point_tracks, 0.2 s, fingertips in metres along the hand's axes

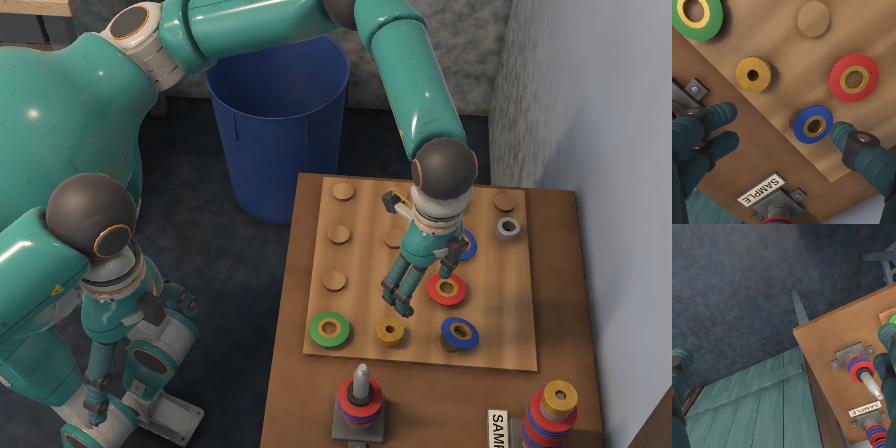R -204 136 888, -1 61 79, 47 -70 54, 126, tips 0 -75 146, 12 74 147, -12 74 147. L 119 84 1148, -2 63 78, 75 -50 42, 65, tips 0 42 145, 12 -41 147, -12 -40 147. Base. Camera 1089, 1 -61 -79
0: (117.9, 290.6, 0.793)
1: (96.8, 410.5, 0.849)
2: (179.6, 300.9, 0.928)
3 thumb: (0.000, -0.075, 0.146)
4 index: (0.012, 0.074, 0.147)
5 middle: (-0.012, 0.074, 0.147)
10: (432.8, 230.3, 1.055)
11: (445.2, 268.8, 1.166)
12: (400.5, 302.5, 1.130)
13 thumb: (0.000, 0.042, 0.145)
14 index: (0.012, -0.041, 0.147)
15 middle: (-0.012, -0.040, 0.147)
base: (0.000, 0.000, 0.000)

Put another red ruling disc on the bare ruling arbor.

10: (446.4, 221.4, 1.099)
11: (457.1, 258.7, 1.211)
12: (414.2, 291.2, 1.174)
15 middle: (-0.012, -0.041, 0.147)
